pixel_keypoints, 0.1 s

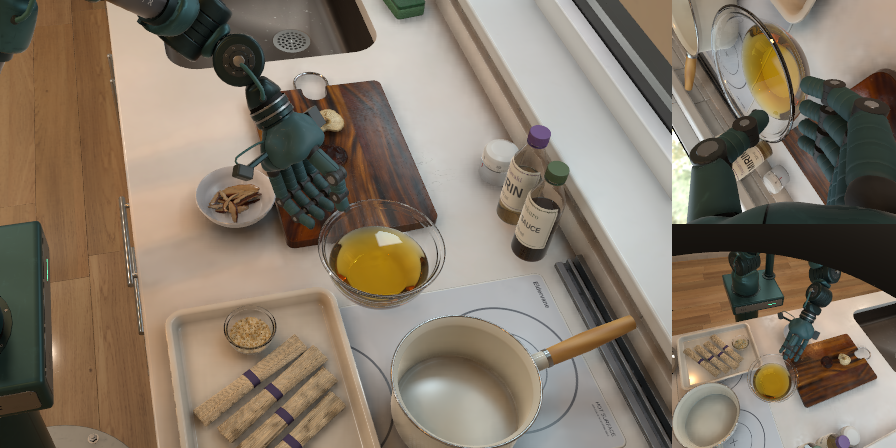R -9 -31 1208, 52 81 27, -59 11 80, 29, tips 0 -25 144, 35 22 146, 12 22 146, -12 22 146, -35 22 146. Camera 999, 6 -65 -76

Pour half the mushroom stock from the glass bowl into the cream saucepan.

R454390513508486512487492514t500499500i500500500m500500500r500500500l500500500
